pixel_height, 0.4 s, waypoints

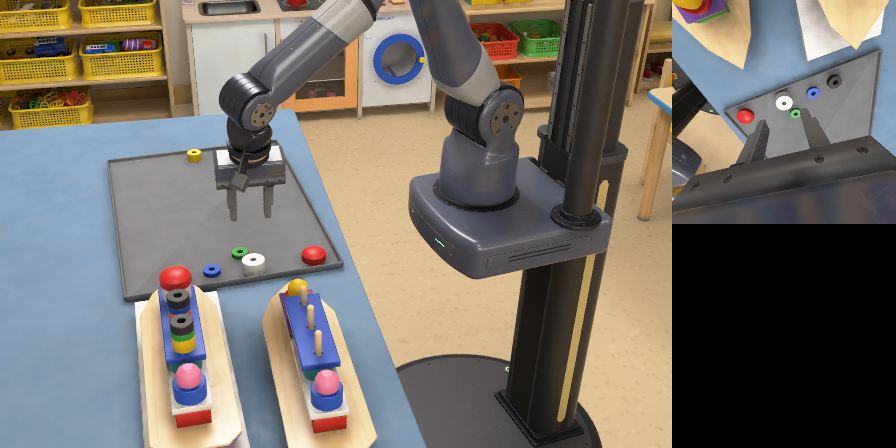R -144 702 1224, -6 97 23, -98 -1 -20, 46. Base. Camera 865, 0 51 86, 100 0 0

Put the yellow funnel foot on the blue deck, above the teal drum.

R229178147505500501500 B500500500
